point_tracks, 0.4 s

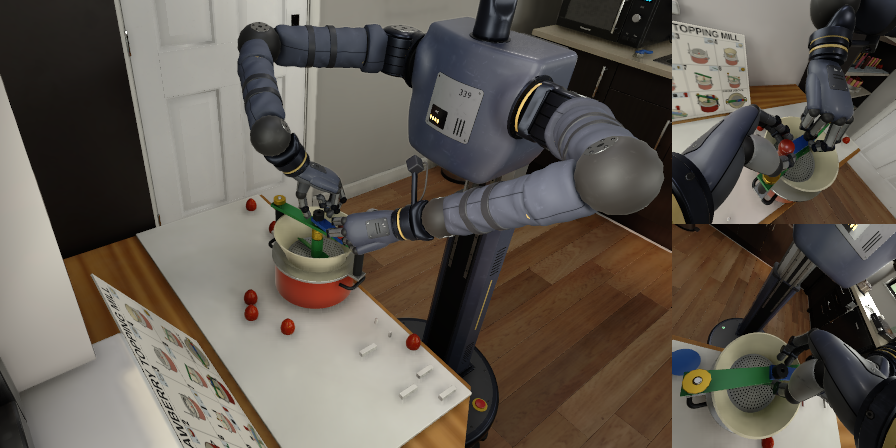R -37 -27 1070, -6 81 59, 94 -15 31, 31, tips 15 24 124, 24 70 125, 6 69 125, -10 40 66, -21 39 60. L 18 2 1019, -36 4 93, 91 -20 36, 20, tips 15 -28 125, 24 -61 126, 6 -64 125, -10 -43 56, -22 -42 51. Camera 827, 6 -80 -59
0: (319.9, 160.6, 0.999)
1: (305.9, 212.0, 1.062)
2: (328.8, 208.5, 1.078)
3: (0.015, 0.024, 0.124)
4: (0.024, 0.070, 0.125)
5: (0.006, 0.069, 0.125)
6: (-0.010, 0.040, 0.066)
7: (-0.021, 0.039, 0.060)
10: (368.8, 221.6, 0.907)
11: (352.6, 221.9, 1.026)
12: (334.9, 225.8, 1.012)
13: (0.015, -0.028, 0.125)
14: (0.024, -0.061, 0.126)
15: (0.006, -0.064, 0.125)
16: (-0.010, -0.043, 0.056)
17: (-0.022, -0.042, 0.051)

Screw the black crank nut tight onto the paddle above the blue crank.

0: (320.2, 160.7, 1.000)
1: (307.5, 212.0, 1.063)
2: (327.7, 208.8, 1.078)
3: (0.015, 0.029, 0.124)
4: (0.024, 0.065, 0.125)
5: (0.006, 0.064, 0.125)
6: (-0.010, 0.040, 0.065)
7: (-0.021, 0.040, 0.059)
10: (368.7, 221.6, 0.907)
11: (349.3, 222.8, 1.024)
12: (338.3, 225.1, 1.015)
13: (0.015, -0.038, 0.122)
14: (0.023, -0.054, 0.124)
15: (0.006, -0.061, 0.124)
16: (-0.010, -0.043, 0.057)
